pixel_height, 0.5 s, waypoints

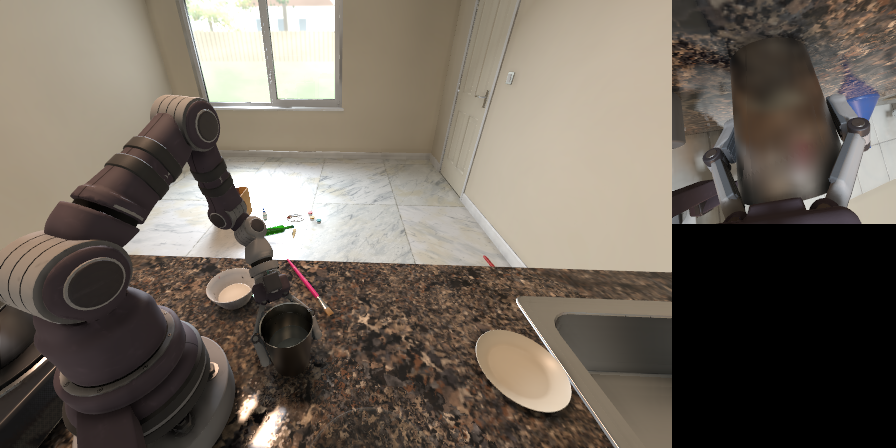R -66 360 228, 39 64 -66, 86 0 51, 69. Camera 408, 0 54 84, 100 0 0

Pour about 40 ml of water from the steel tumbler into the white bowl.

R278320084507494505491
